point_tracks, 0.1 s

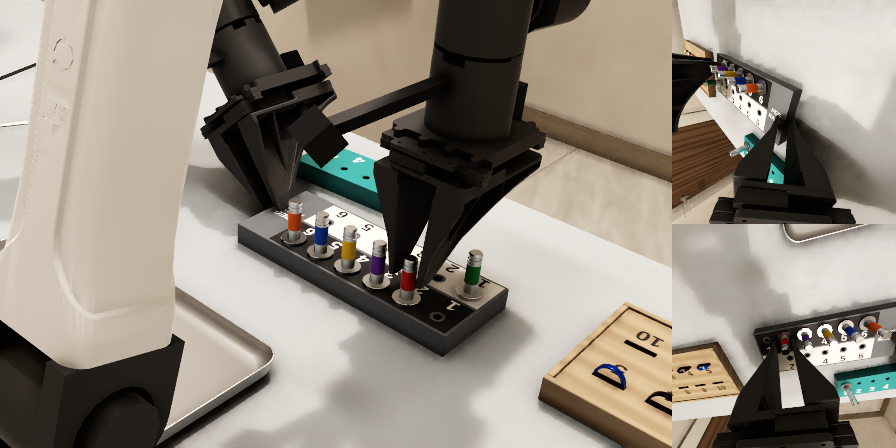R 51 29 599, -7 87 49, -75 -37 55, 21. L -52 -19 718, 46 89 -2, -60 32 73, 15. Camera 373, 6 -86 -51
0: (432.3, 99.9, 0.540)
1: (434.0, 277.3, 0.588)
2: (386.5, 253.4, 0.610)
10: (204.2, 68.7, 0.720)
11: (259.3, 206.5, 0.731)
12: (282.8, 191.9, 0.705)

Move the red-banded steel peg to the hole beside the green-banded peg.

0: (431.5, 100.3, 0.540)
1: (423.5, 272.5, 0.593)
2: (394.4, 257.7, 0.606)
10: (204.2, 68.5, 0.720)
11: (259.6, 206.2, 0.730)
12: (282.3, 192.1, 0.706)
